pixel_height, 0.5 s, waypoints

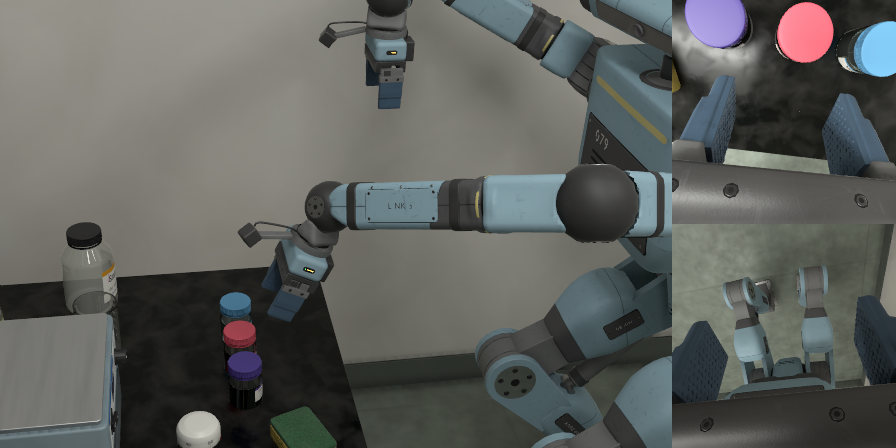R 102 643 1556, 0 100 0, -17 0 99, 94. L -63 847 1204, -44 89 -9, -18 0 98, 65. Camera 995, 2 51 86, 100 -3 0

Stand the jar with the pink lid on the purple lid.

R382089352 L241331074499500507500
